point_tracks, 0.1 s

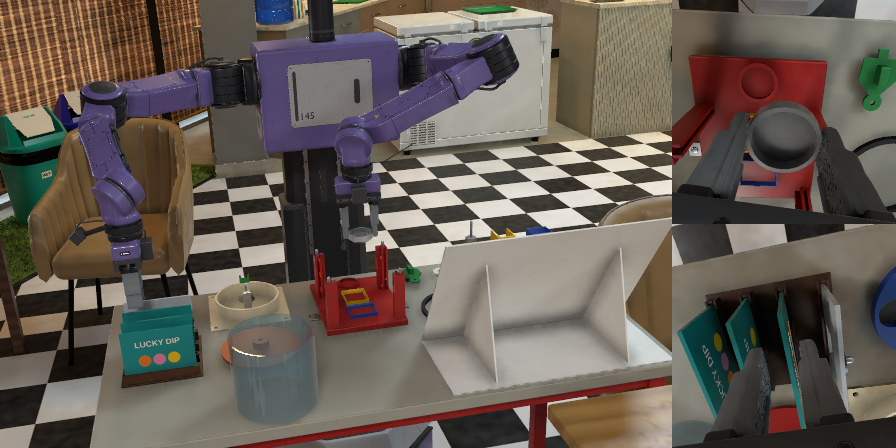R -381 141 1464, 7 95 31, -18 -30 94, 26. L 53 15 1692, 6 93 36, 100 -8 2, 52. Base. Camera 770, -5 -93 -36
0: (124.9, 237.6, 1.427)
1: (133.7, 301.8, 1.443)
2: (135.2, 292.4, 1.486)
10: (356.2, 177.7, 1.649)
11: (375.6, 228.3, 1.693)
12: (342.8, 230.9, 1.691)
base: (0.000, 0.000, 0.000)

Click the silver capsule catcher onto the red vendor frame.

0: (125.1, 237.4, 1.427)
1: (134.0, 301.6, 1.443)
2: (135.5, 292.2, 1.486)
10: (344.4, 206.1, 1.675)
11: (361.0, 255.7, 1.719)
12: (333.2, 257.6, 1.717)
